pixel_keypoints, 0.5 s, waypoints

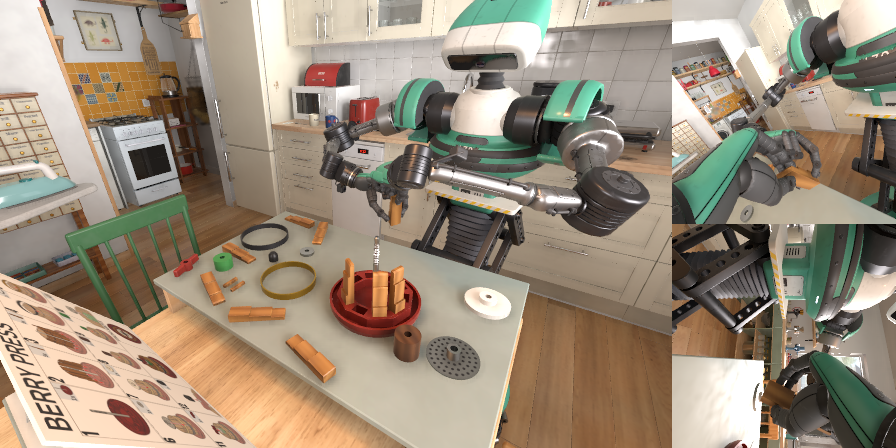R 153 -26 841, 35 86 -36, 94 -33 10, 26, tips 15 27 124, 24 68 125, 7 68 125, -10 43 56, -22 42 51. L 146 -67 770, 13 59 80, 30 74 -60, 3, tips 16 -35 124, 25 -53 125, 8 -53 125, -10 -40 61, -21 -40 56. Base. Camera 595, -3 -89 -45

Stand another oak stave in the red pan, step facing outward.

R538430500545490499567478501t500491500i500509500m500507500r500498506l500498504 L559403500559461503557454497t502477491i496512495m498512494r500500497l500499497 B500500500
